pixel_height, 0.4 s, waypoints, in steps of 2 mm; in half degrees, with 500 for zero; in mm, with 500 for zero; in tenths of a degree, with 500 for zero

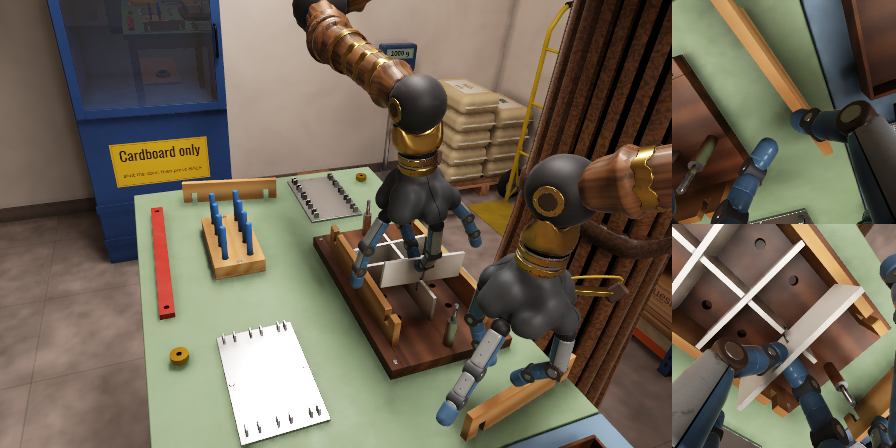R 165 504 693, 14 99 4, 36 -1 -93, 0, tips 0 -9 177, 116 0 177, 0 10 178, -115 0 177. L 265 534 487, 0 100 0, 68 1 -73, 24, tips 0 22 178, 146 0 157, 0 -22 178, -144 0 159. Base. Camera 1475, 3 53 84, 100 -5 0

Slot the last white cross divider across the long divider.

R416260484502500495500t500528478i500500500m500459464r500500500 L504364470500500500499i499500500m500500500r498500499 B500500500
